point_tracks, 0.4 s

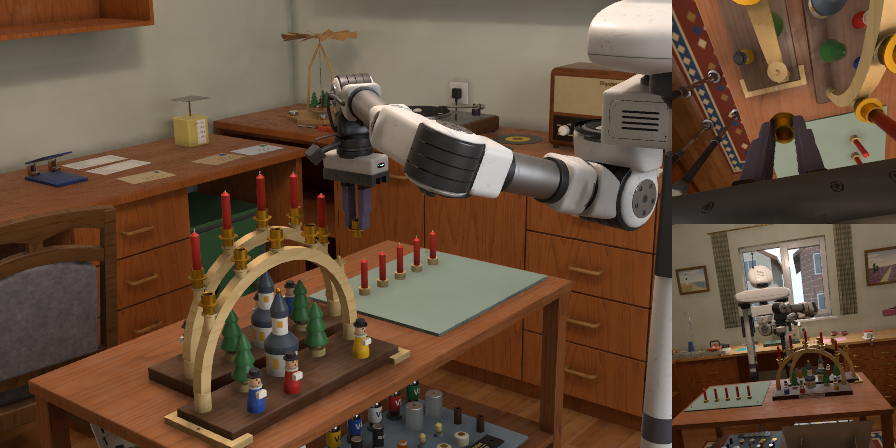R 37 -5 1690, 4 96 28, -75 -16 64, 20. Base. Camera 706, -3 -96 -28
0: (354.2, 152.7, 1.656)
1: (365.1, 221.8, 1.677)
2: (347.5, 218.2, 1.702)
base: (0.000, 0.000, 0.000)

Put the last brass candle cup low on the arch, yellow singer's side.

0: (334.2, 158.7, 1.624)
1: (340.9, 228.1, 1.651)
2: (332.1, 226.2, 1.664)
